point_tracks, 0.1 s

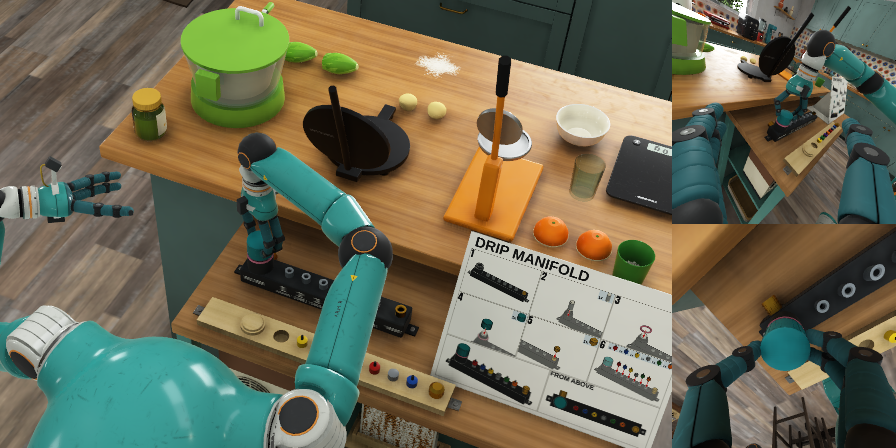R -153 32 2006, -3 70 71, 58 59 -55, 44, tips 0 -31 145, 12 30 146, -12 31 146. L -409 -53 1881, 94 -9 33, 34 41 -85, 126, tips 0 75 145, 12 -74 147, -12 -74 147. Base. Camera 2365, 3 -70 -71
0: (257.7, 195.7, 1.920)
1: (250.5, 229.2, 2.023)
2: (267.7, 248.4, 1.988)
3: (0.000, -0.031, 0.145)
4: (0.012, 0.030, 0.146)
5: (-0.012, 0.031, 0.146)
10: (52.2, 199.7, 1.841)
11: (124.1, 210.0, 1.819)
12: (112.3, 180.3, 1.943)
13: (0.000, 0.075, 0.145)
14: (0.012, -0.074, 0.147)
15: (-0.012, -0.074, 0.147)
base: (0.000, 0.000, 0.000)

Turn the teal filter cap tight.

0: (257.7, 196.2, 1.919)
1: (257.7, 230.2, 2.022)
2: (259.9, 247.9, 1.988)
3: (0.000, -0.010, 0.139)
4: (0.012, 0.013, 0.142)
5: (-0.012, 0.013, 0.142)
10: (52.1, 199.7, 1.841)
11: (123.9, 210.1, 1.818)
12: (112.2, 180.3, 1.943)
